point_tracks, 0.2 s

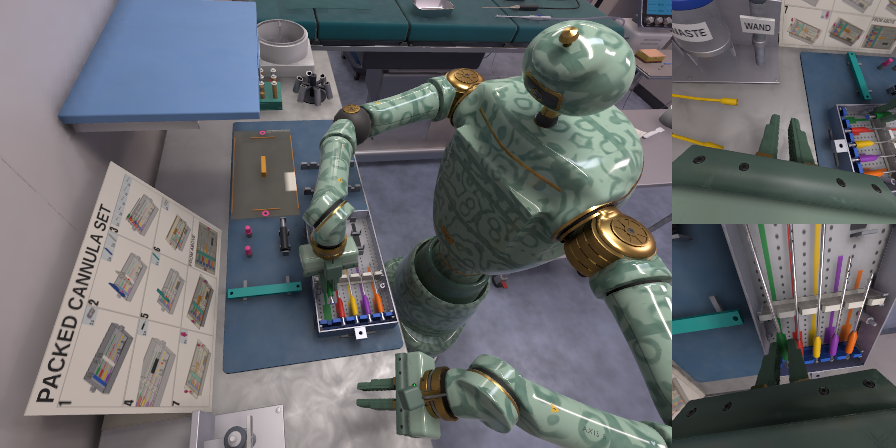R -16 136 701, -1 74 67, 97 -16 20, 12. L 51 291 540, -76 33 57, 9 -81 59, 14. Base. Camera 727, 9 -57 -82
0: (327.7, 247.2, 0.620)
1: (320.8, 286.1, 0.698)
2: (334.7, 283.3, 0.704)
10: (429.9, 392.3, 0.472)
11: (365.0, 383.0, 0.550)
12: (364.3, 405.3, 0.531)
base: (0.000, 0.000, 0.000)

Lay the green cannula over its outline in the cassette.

0: (330.4, 261.6, 0.605)
1: (324.3, 299.7, 0.682)
2: (333.5, 298.5, 0.685)
10: (430.0, 392.4, 0.472)
11: (365.1, 383.0, 0.550)
12: (364.4, 405.3, 0.531)
